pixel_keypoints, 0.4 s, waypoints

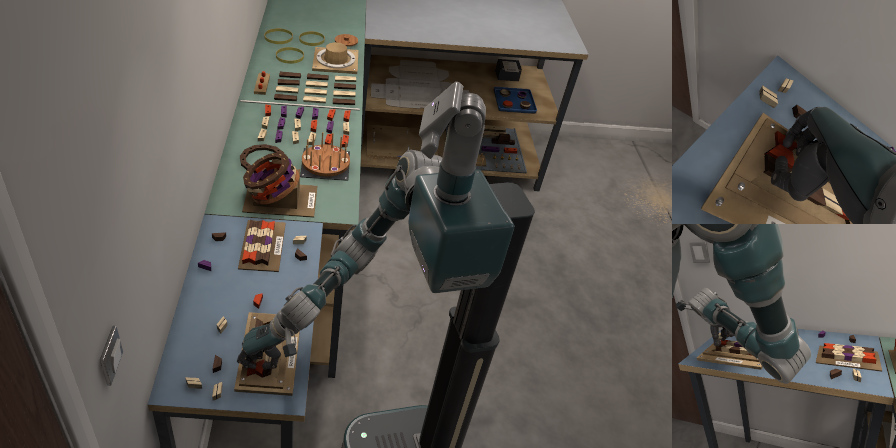R -195 365 1677, -3 79 62, -100 -3 -1, 7, tips 18 31 107, 18 61 108, 6 45 63, -10 43 56, -22 41 51. Base. Camera 1433, 5 -74 -67

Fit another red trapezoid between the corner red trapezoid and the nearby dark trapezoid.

R414663486423711488409711488t499492500i499509499m500499505r500498504l500499503 B500500500
